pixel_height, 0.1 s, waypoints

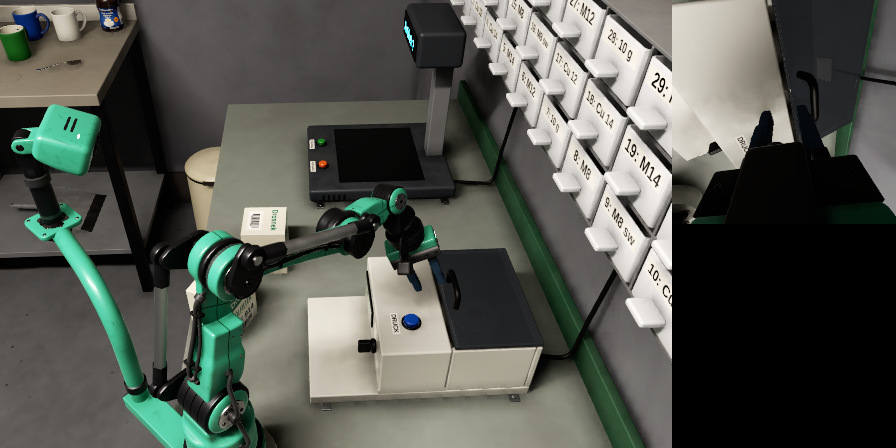R 150 680 687, 40 91 2, 91 -40 5, 28. Camera 847, 0 64 77, 100 0 0

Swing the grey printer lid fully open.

R433284151500500500500
